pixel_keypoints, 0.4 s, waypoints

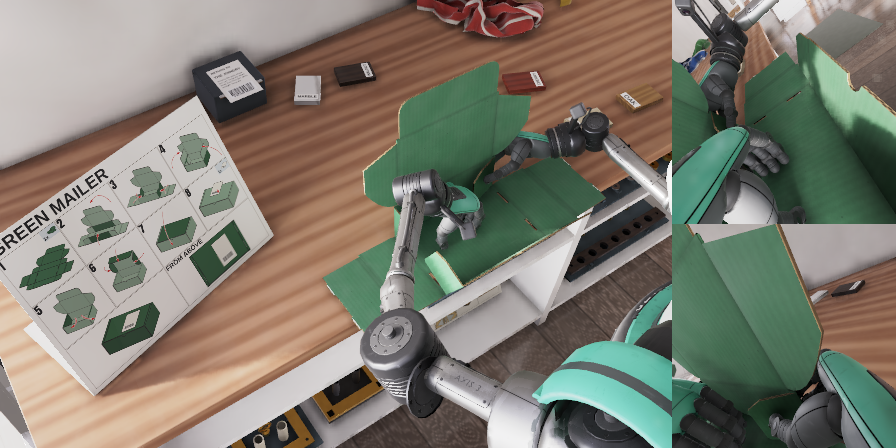R 283 -96 1380, -67 74 -8, -68 -57 46, 13, tips 15 34 123, 21 63 125, 4 63 125, -12 59 121, -28 61 110. L 223 21 1333, 1 62 78, -79 49 -38, 49, tips 15 -17 124, 21 -82 125, 4 -79 125, -13 -82 121, -28 -85 109. Base. Camera 1924, -1 -62 -78

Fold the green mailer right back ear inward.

R685354504658432500641418501t500499500i500501500m500501500r500501500l500501500 L625461508602539506631509508t500502501i500502500m500499500r500500500 B500500500
